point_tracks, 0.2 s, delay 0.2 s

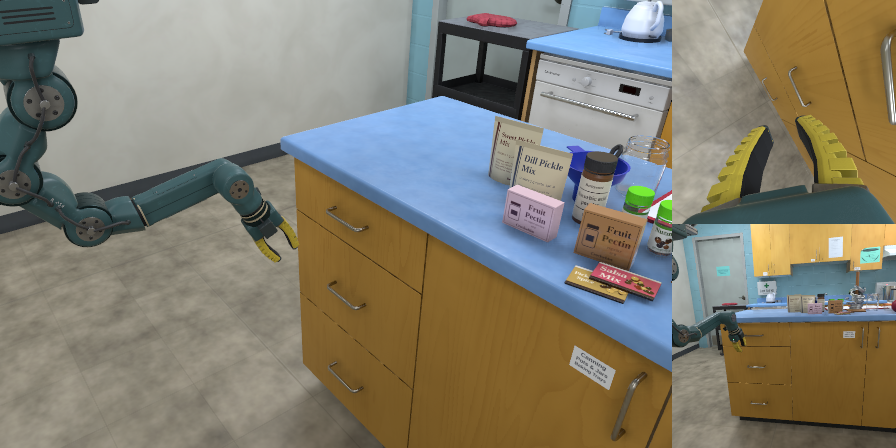R -123 63 1317, 41 64 65, 80 -59 8, 34. Base. Camera 1024, 0 -87 -50
0: (259.0, 217.0, 1.239)
1: (274.8, 256.2, 1.315)
2: (293.0, 242.7, 1.320)
base: (0.000, 0.000, 0.000)

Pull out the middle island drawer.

0: (260.2, 231.4, 1.258)
1: (275.8, 269.1, 1.334)
2: (293.5, 255.9, 1.338)
